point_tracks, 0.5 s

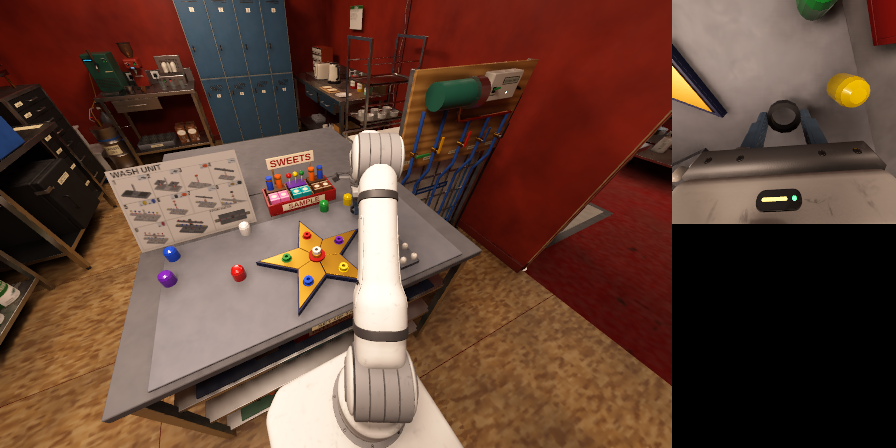R 85 -69 950, 0 73 68, -3 -68 73, 46. Base. Camera 1529, 0 -73 -68
0: (356.9, 182.5, 0.869)
1: (355.9, 211.8, 0.926)
2: (354.3, 201.9, 0.975)
base: (0.000, 0.000, 0.000)

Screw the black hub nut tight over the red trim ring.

0: (341.8, 187.0, 0.771)
1: (346.1, 217.3, 0.837)
2: (336.4, 210.1, 0.868)
